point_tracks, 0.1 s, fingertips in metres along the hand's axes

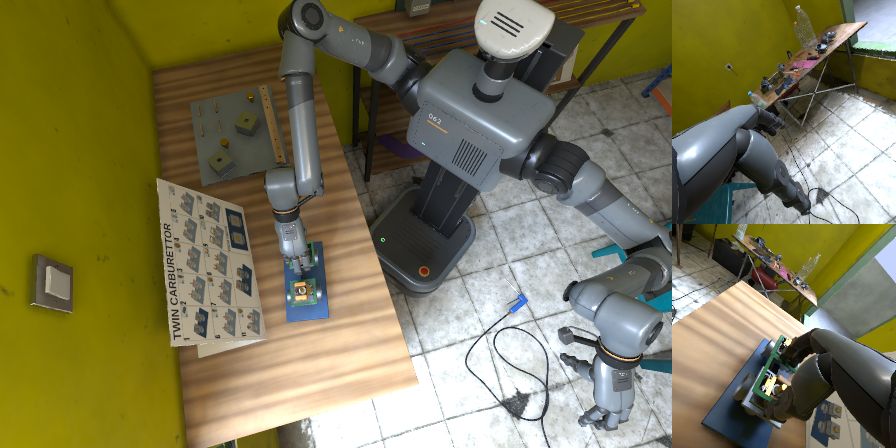R -92 80 989, 3 41 91, 12 90 -41, 65, tips 17 6 124, 27 87 125, 6 87 125, -13 41 61. L 487 332 740, 3 39 92, -16 -91 39, 96, tips 17 13 122, 29 -106 123, 6 -107 125, -18 -107 121. Base. Camera 1064, -3 -39 -92
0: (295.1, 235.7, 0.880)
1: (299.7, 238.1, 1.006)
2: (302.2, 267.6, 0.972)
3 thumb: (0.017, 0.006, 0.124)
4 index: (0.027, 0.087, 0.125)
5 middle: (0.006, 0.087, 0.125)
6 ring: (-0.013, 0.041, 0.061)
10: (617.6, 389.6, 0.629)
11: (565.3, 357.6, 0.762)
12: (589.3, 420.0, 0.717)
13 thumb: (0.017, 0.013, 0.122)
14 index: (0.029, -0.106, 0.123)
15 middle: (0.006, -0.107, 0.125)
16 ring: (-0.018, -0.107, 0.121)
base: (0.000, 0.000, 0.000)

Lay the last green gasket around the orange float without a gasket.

0: (292.0, 233.4, 0.882)
1: (297.1, 238.1, 1.006)
2: (298.7, 262.6, 0.978)
3 thumb: (0.017, 0.010, 0.124)
4 index: (0.027, 0.084, 0.125)
5 middle: (0.006, 0.084, 0.124)
10: (617.6, 389.5, 0.629)
11: (565.3, 357.5, 0.762)
12: (589.3, 419.9, 0.717)
